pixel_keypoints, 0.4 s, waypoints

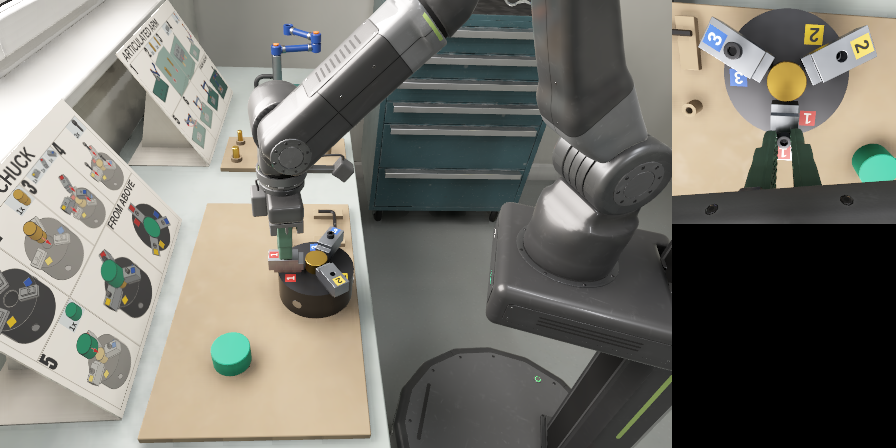R -81 37 723, -4 77 64, 19 63 -75, 12. Base. Camera 602, 4 -77 -64

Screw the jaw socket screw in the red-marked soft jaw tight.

R446440500452528492443537508 B500500500
